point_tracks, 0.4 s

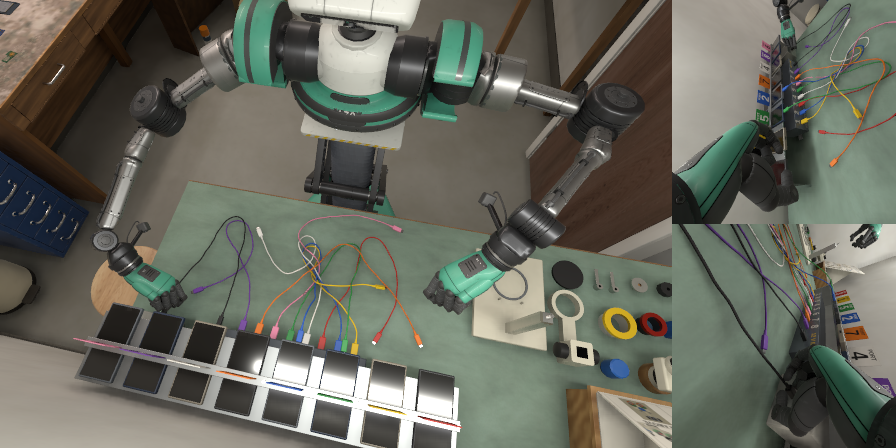R -430 208 874, -8 82 56, 98 17 -12, 6, tips 18 32 107, 18 63 108, 7 44 74, -10 40 66, -22 39 59. L 228 151 676, 9 71 70, 97 -21 9, 14, tips 17 -26 106, 17 -68 108, 6 -44 75, -10 -40 66, -21 -39 60. Base. Camera 909, 0 -42 -91
0: (157.0, 269.1, 0.806)
1: (162.5, 303.0, 0.875)
2: (172.0, 305.0, 0.872)
3: (0.018, 0.032, 0.107)
4: (0.018, 0.063, 0.108)
5: (0.007, 0.044, 0.074)
6: (-0.010, 0.040, 0.066)
7: (-0.022, 0.039, 0.059)
10: (460.2, 260.3, 0.593)
11: (458.1, 296.8, 0.678)
12: (441.8, 300.8, 0.675)
13: (0.017, -0.026, 0.106)
14: (0.017, -0.068, 0.108)
15: (0.006, -0.044, 0.075)
16: (-0.010, -0.040, 0.066)
17: (-0.021, -0.039, 0.060)
base: (0.000, 0.000, 0.000)

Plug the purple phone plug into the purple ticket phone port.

0: (158.3, 266.5, 0.809)
1: (163.0, 300.3, 0.879)
2: (173.9, 302.6, 0.875)
3: (0.018, 0.029, 0.107)
4: (0.018, 0.066, 0.108)
5: (0.007, 0.044, 0.075)
7: (-0.021, 0.039, 0.059)
10: (460.3, 260.2, 0.593)
11: (458.3, 296.7, 0.678)
12: (441.7, 300.8, 0.675)
14: (0.018, -0.068, 0.107)
15: (0.006, -0.044, 0.074)
17: (-0.022, -0.039, 0.059)
